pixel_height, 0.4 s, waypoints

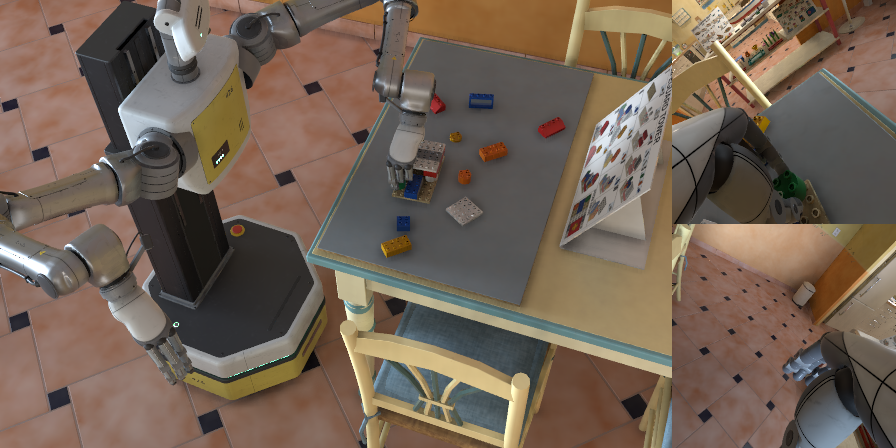R -407 1323 793, 0 100 0, 64 0 -77, 104, tips 9 -10 133, 25 112 135, 7 113 135, -11 113 131. L 41 1548 1378, 0 100 -1, 33 1 94, 13, tips 15 -31 134, 16 -73 135, 7 -48 68, -11 -47 60. Base. Camera 1608, -6 78 63, 100 7 0

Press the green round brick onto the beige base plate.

R165347284 L398184039500500500487t499481494i503520494m500500500r500500500 B500500500
